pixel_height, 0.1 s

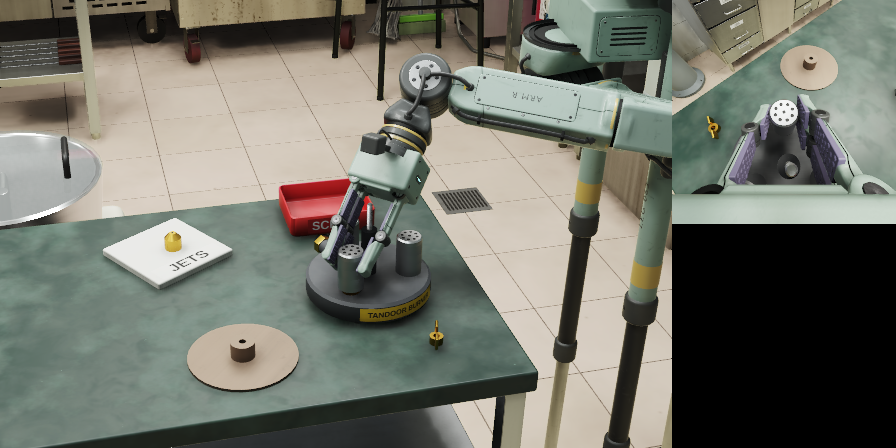R 23 721 1195, -39 67 -63, -85 0 52, 32. Base. Camera 803, 0 49 87, 100 0 0

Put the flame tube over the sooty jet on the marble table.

R351260074500500500468 B500500500
